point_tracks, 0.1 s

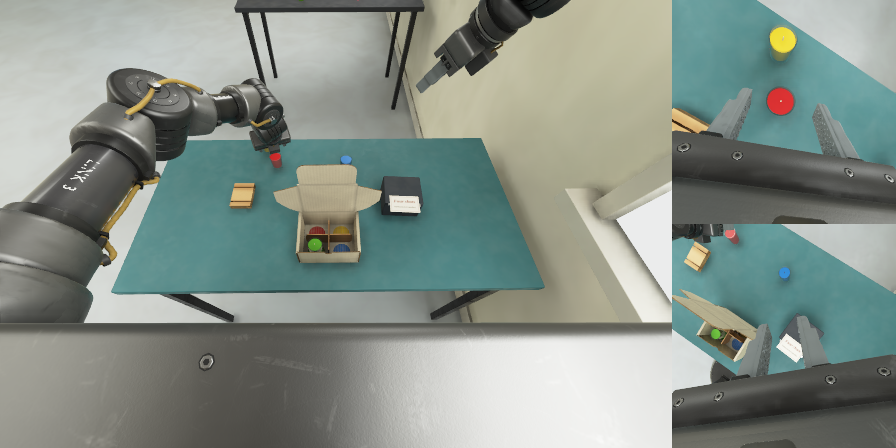R 186 -286 497, -35 12 93, 70 -62 35, 30. L -214 -263 838, -20 -5 98, 94 -30 18, 69. Base. Head 0 60. Camera 715, 0 -50 -87
0: (482.7, 28.9, 0.386)
1: (421.0, 85.0, 0.488)
2: (435.3, 74.3, 0.506)
10: (269.2, 134.0, 0.720)
11: (284.2, 141.4, 0.846)
12: (258.0, 147.9, 0.830)
base: (0.000, 0.000, 0.000)
head: (-0.001, 1.052)

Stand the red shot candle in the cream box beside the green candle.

0: (482.6, 28.8, 0.386)
1: (420.9, 85.0, 0.488)
2: (435.3, 74.3, 0.506)
10: (269.6, 135.3, 0.726)
11: (284.5, 142.5, 0.851)
12: (258.5, 148.9, 0.836)
